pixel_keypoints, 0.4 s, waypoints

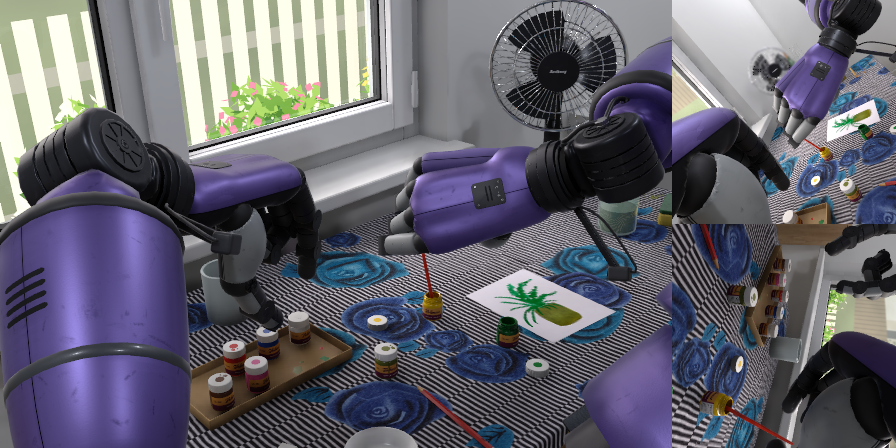R 137 30 1154, -19 22 96, -97 12 -22, 23, tips 28 47 197, 28 118 202, 11 76 130, -17 71 116, -37 68 105. L -59 77 927, 22 74 64, -46 66 -60, 34, tips 26 -40 218, 27 -125 219, 11 -76 130, -17 -71 116, -37 -68 104. Camera 610, -5 -92 -40

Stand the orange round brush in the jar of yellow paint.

R648458458635503461593511452t497483521i498513518m500500500r500500499l500500500 L423483501439619498463568502t500500500i500500500m500500500r500500500l500499500
